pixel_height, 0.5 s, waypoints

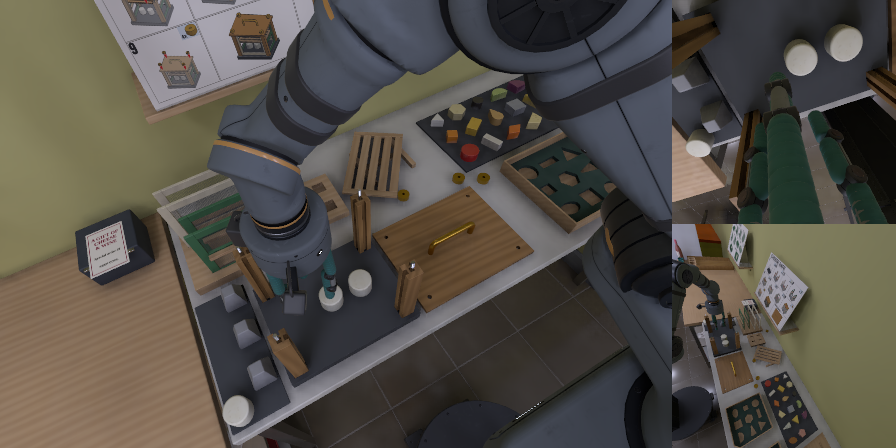R -88 519 232, 0 100 0, 63 0 78, 51. Base. Camera 670, -7 82 56, 100 9 0

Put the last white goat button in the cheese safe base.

R255307241500524499500 B500500500
